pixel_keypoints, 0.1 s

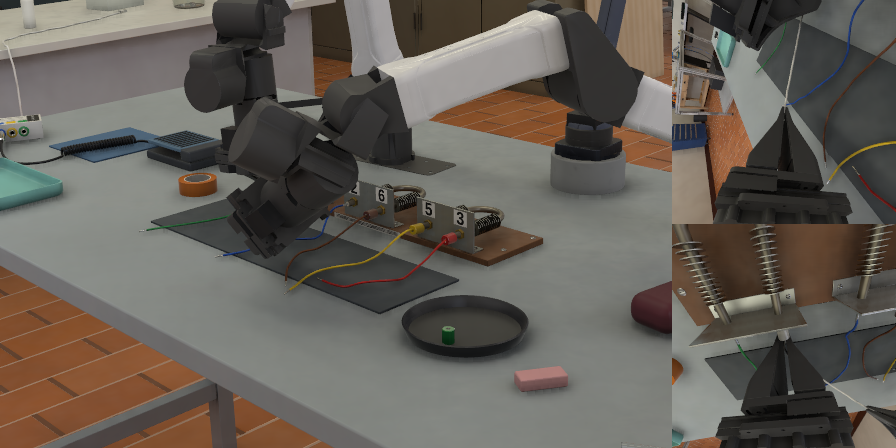R -55 -33 1458, 11 96 27, 69 12 -71, 6. L -75 -17 1285, -51 33 79, 63 77 9, 1. Camera 1293, -4 -94 -33

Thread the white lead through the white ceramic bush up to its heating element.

R446326500451460500464463500 L486419500439485500429467500
